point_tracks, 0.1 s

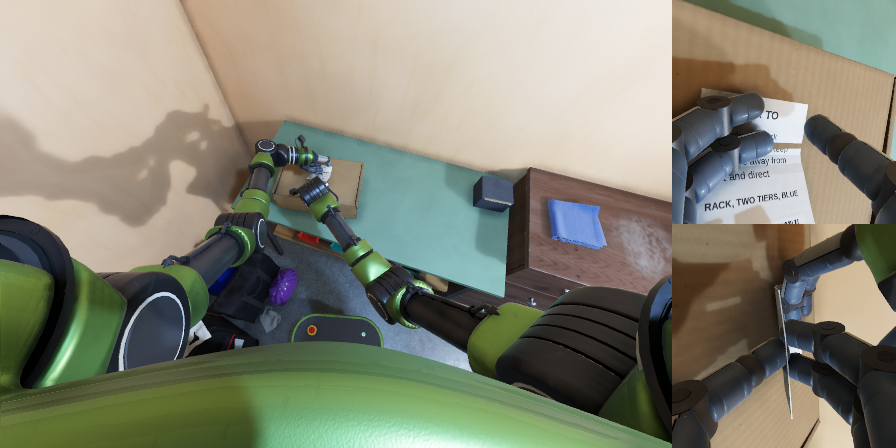R -71 -165 925, -1 -60 80, 8 -80 -60, 0, tips 0 -5 144, 12 6 146, -12 6 146. L -51 -229 972, 54 4 84, 84 -12 -53, 20, tips 0 21 146, 12 -20 147, -12 -13 143. Base. Camera 1661, 0 -44 -90
0: (314.0, 195.2, 0.829)
1: (315.8, 181.3, 0.931)
2: (316.0, 176.4, 0.919)
3: (0.000, -0.005, 0.144)
4: (0.012, 0.006, 0.146)
5: (-0.012, 0.006, 0.146)
10: (302.1, 156.4, 0.871)
11: (326.2, 163.4, 0.961)
12: (317.8, 165.9, 0.983)
13: (0.000, 0.021, 0.146)
14: (0.012, -0.020, 0.147)
15: (-0.012, -0.013, 0.143)
base: (0.000, 0.000, 0.000)

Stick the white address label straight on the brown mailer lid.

0: (314.1, 195.1, 0.829)
1: (315.8, 181.2, 0.932)
2: (316.0, 176.4, 0.920)
3: (0.000, 0.012, 0.134)
4: (0.012, -0.010, 0.137)
5: (-0.012, -0.012, 0.137)
10: (302.5, 157.7, 0.875)
11: (327.1, 164.4, 0.964)
12: (317.6, 167.3, 0.988)
15: (-0.012, -0.025, 0.148)
